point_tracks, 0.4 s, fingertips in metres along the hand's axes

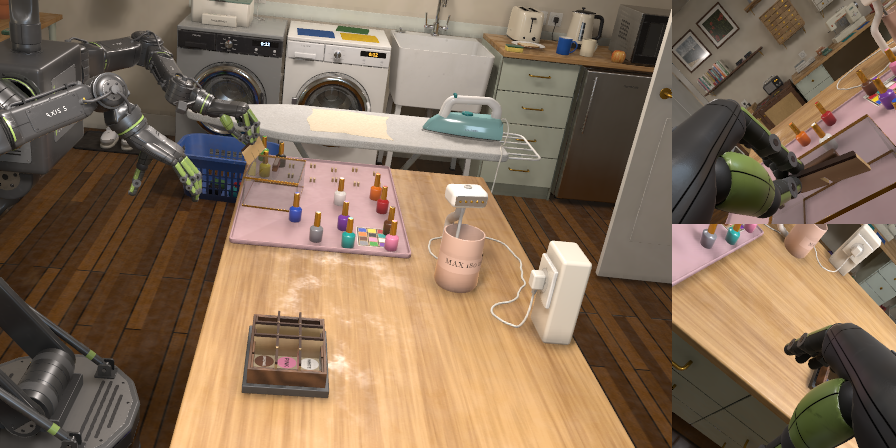R -337 -65 1435, -10 90 41, 98 2 19, 96, tips 15 -12 123, 21 106 124, 4 106 125, -13 107 122, -28 104 102. L -231 -225 1957, 47 82 33, -88 40 24, 0, tips 14 -38 125, 24 -50 126, 6 -54 125, -10 -42 56, -22 -41 51. Base. Camera 1626, 11 -91 -41
0: (163.5, 131.5, 1.386)
1: (132.6, 189.1, 1.424)
2: (193.3, 191.0, 1.446)
3 thumb: (0.015, -0.012, 0.123)
4 index: (0.021, 0.106, 0.124)
5 middle: (0.004, 0.106, 0.125)
6 ring: (-0.013, 0.107, 0.122)
7 little: (-0.028, 0.104, 0.102)
10: (225.6, 99.7, 1.918)
11: (245.6, 140.6, 1.960)
12: (252.0, 137.4, 1.955)
13 thumb: (0.014, -0.038, 0.125)
14 index: (0.024, -0.050, 0.126)
15 middle: (0.006, -0.054, 0.125)
16 ring: (-0.010, -0.042, 0.056)
17 little: (-0.022, -0.041, 0.051)
base: (0.000, 0.000, 0.000)

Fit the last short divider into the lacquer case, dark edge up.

0: (163.6, 131.8, 1.386)
1: (132.6, 189.3, 1.424)
2: (193.3, 191.3, 1.446)
10: (236.4, 92.2, 1.908)
11: (245.4, 136.3, 1.956)
12: (252.6, 134.8, 1.953)
13 thumb: (0.018, -0.051, 0.120)
14 index: (0.023, -0.048, 0.124)
15 middle: (0.006, -0.051, 0.123)
16 ring: (-0.010, -0.043, 0.056)
17 little: (-0.022, -0.042, 0.051)
